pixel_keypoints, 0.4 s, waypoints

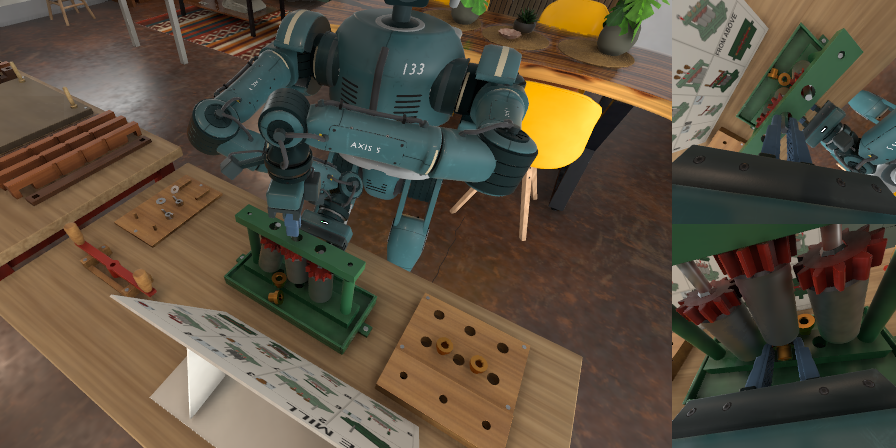R -65 98 765, -42 87 -25, -89 -35 28, 28. L -73 3 633, -3 68 73, 12 -73 68, 10. Base. Camera 1475, 5 -70 -72

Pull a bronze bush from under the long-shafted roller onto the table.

R493492499473567501464562491 L455415500459492494456503504 B500500500
